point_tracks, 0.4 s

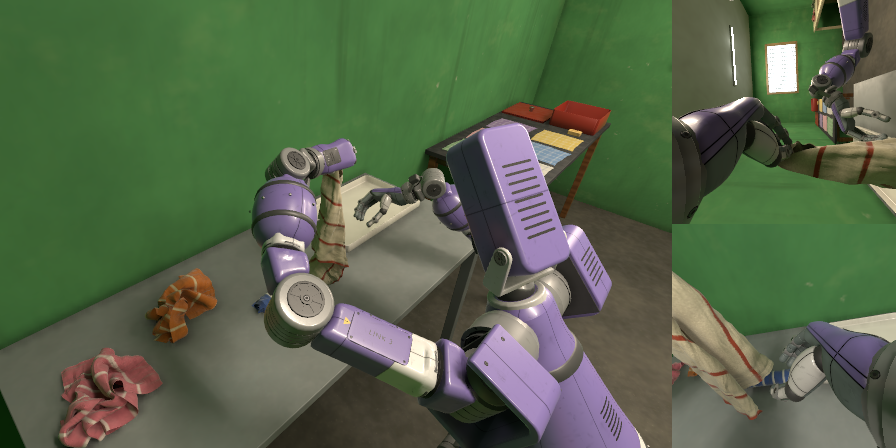R 83 -17 1181, -62 78 -1, -60 -47 65, 39, tips 15 20 125, 21 74 125, 4 74 125, -12 74 122. L 7 -154 968, -1 -15 99, -95 32 4, 0, tips 16 -44 122, 22 -57 125, 4 -54 124, -12 -52 122. Base. Camera 1702, 5 -83 -56
0: (388.2, 185.7, 1.182)
1: (369.6, 222.0, 1.161)
2: (356.8, 213.0, 1.200)
3: (0.015, 0.020, 0.125)
4: (0.021, 0.074, 0.125)
5: (0.004, 0.074, 0.125)
6: (-0.012, 0.074, 0.122)
10: (338.7, 159.5, 0.849)
11: (333.9, 161.0, 0.968)
12: (341.7, 158.3, 0.967)
13: (0.016, -0.044, 0.122)
14: (0.022, -0.057, 0.125)
15: (0.004, -0.054, 0.124)
16: (-0.012, -0.052, 0.122)
base: (0.000, 0.000, 0.000)

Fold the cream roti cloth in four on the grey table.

0: (387.6, 185.6, 1.183)
1: (369.3, 221.9, 1.162)
2: (356.4, 212.9, 1.200)
6: (-0.012, 0.075, 0.122)
10: (337.7, 158.7, 0.847)
11: (334.0, 161.0, 0.967)
12: (341.7, 158.1, 0.966)
13: (0.017, -0.053, 0.118)
14: (0.020, -0.049, 0.121)
15: (0.004, -0.053, 0.123)
